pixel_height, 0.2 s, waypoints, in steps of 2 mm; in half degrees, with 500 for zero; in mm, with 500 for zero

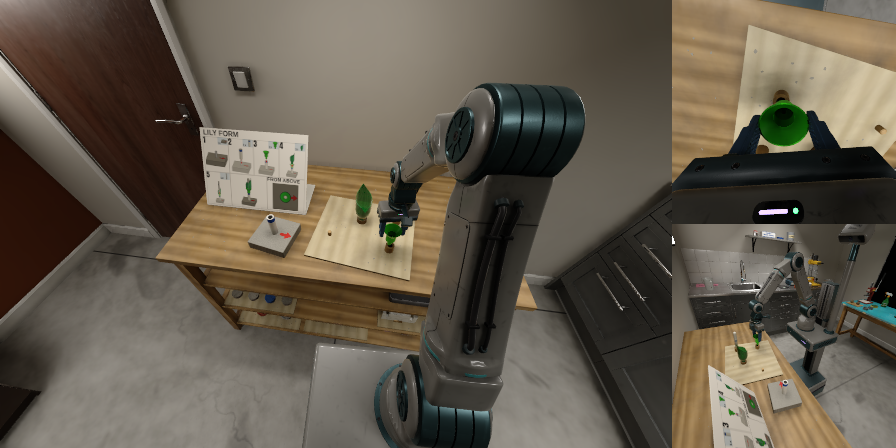R 180 594 495, 0 100 1, -100 0 -8, 58. Camera 1520, 0 75 66, 100 0 0

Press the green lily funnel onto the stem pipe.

R382224473500501499488
